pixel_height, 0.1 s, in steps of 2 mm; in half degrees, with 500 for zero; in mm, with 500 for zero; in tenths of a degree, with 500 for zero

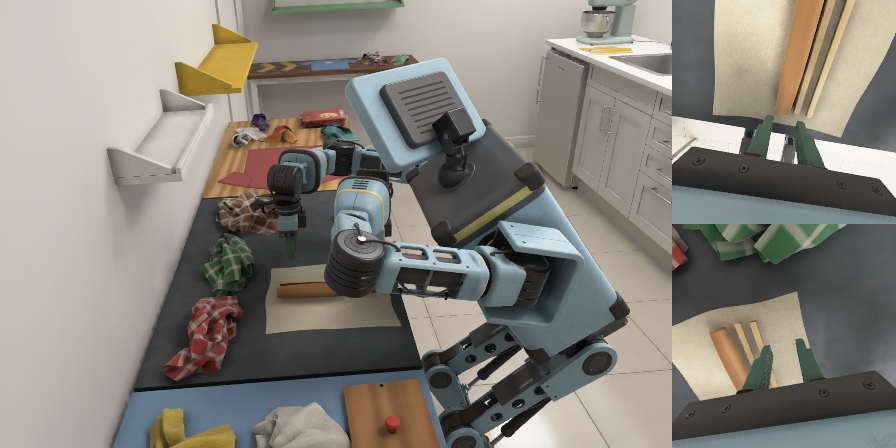R -146 725 1237, 0 100 2, -3 -2 100, 33. L 60 708 1142, 0 100 1, -4 -1 100, 30. Base. Camera 1600, -2 46 89, 100 4 0

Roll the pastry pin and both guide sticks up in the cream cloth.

R288250436500500500497 L372255444500501500500 B500500500
